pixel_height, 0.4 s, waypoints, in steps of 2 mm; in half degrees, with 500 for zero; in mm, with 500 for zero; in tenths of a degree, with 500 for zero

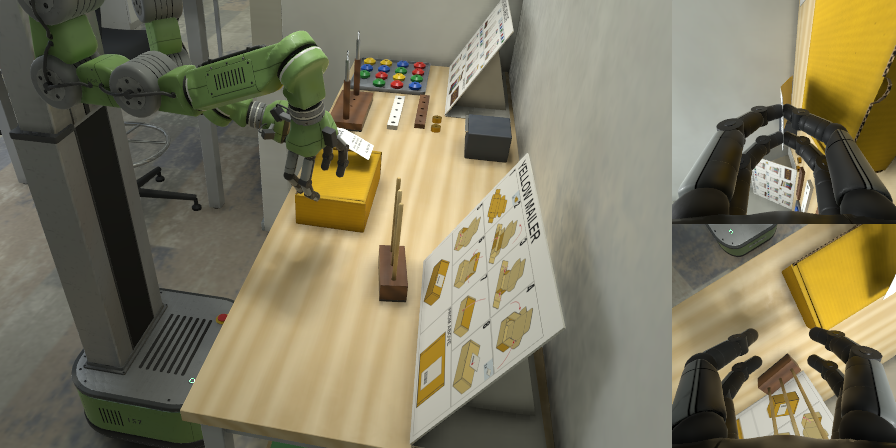R -21 561 939, 13 97 21, 61 -25 75, 56, tips 19 -36 147, 18 36 147, -18 37 147, -18 -36 147. L -9 592 1193, 97 19 -14, -19 98 3, 0, tips 19 3 145, 18 -7 145, -18 -6 146, -18 4 145. Base. Camera 1583, 1 58 82, 100 -2 0

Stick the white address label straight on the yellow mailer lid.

R319179511500500500499i500500501m500500500r500500500 L320148492500501498500t500474482i500535475m500538472r500464473 B500500500
